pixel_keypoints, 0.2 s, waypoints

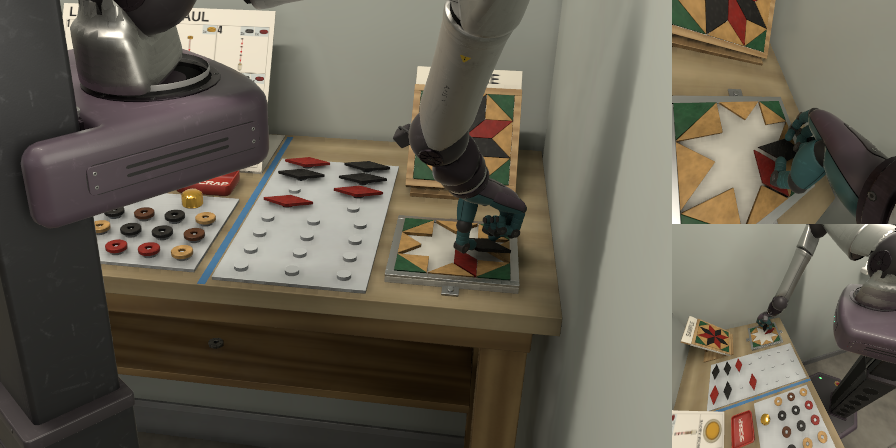R 217 35 1204, 1 89 46, 82 -26 51, 17, tips 17 24 107, 17 68 108, 6 44 68, -10 41 60, -22 40 54. Base. Camera 608, 0 -89 -46

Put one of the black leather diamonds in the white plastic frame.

R651429503636544504652535502t500502499i500497499m500500500r500500500l501500500 B500500500
